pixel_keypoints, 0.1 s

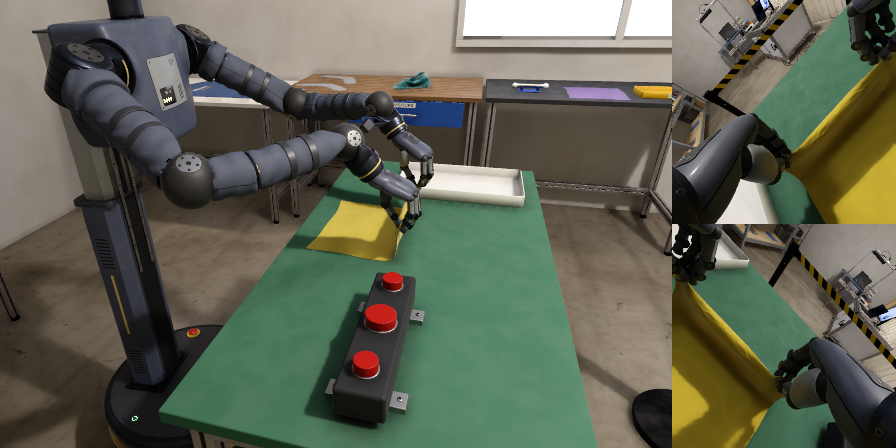R 139 -3 1007, 8 89 46, 100 -5 -6, 0, tips 16 45 121, 23 57 124, 5 55 125, -12 52 122, -28 53 109. L 204 -100 1190, 7 90 43, -84 -18 51, 0, tips 14 -45 121, 17 -57 125, 3 -52 124, -12 -51 122, -28 -53 109. Base. Camera 542, -3 -89 -46

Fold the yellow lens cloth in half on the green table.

R548407502546485502555484500t504526485i497483492m500490495r500500500l500501500 L566362501564430501571430502t505473484i502519492m501507497r500501499l500500500 B500500500
